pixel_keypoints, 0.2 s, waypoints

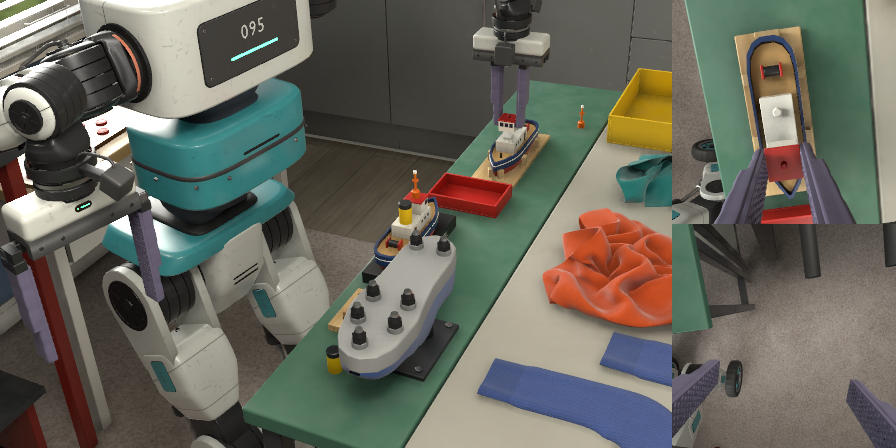R -259 103 1011, 8 85 52, -70 42 -58, 128. L 325 -197 1714, 7 85 52, 88 19 -44, 32. Base. Camera 1641, -7 -85 -52

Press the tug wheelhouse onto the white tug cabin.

R243501500 L672256502675346506665344498 B500500500
